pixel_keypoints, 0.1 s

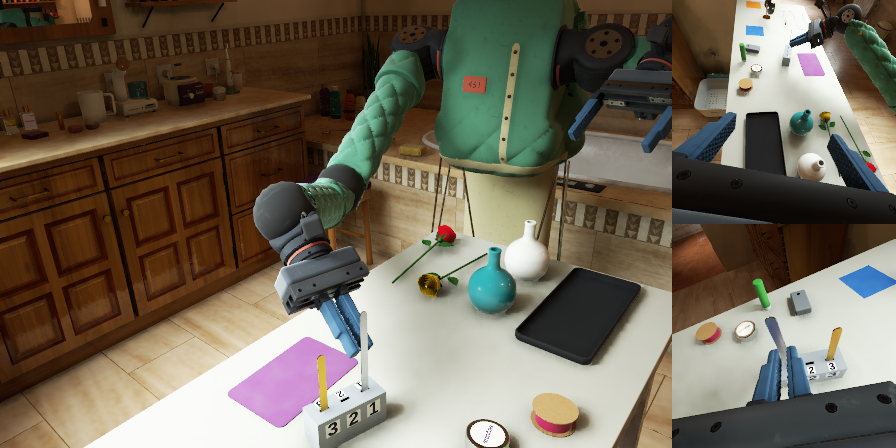R 26 148 661, 47 78 -41, -84 25 -49, 9. L 424 -135 824, -63 76 -15, -53 -28 80, 110. Camera 511, -4 -92 -40

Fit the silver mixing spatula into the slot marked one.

R477560501527672499511683503 L813285500735360500814378500
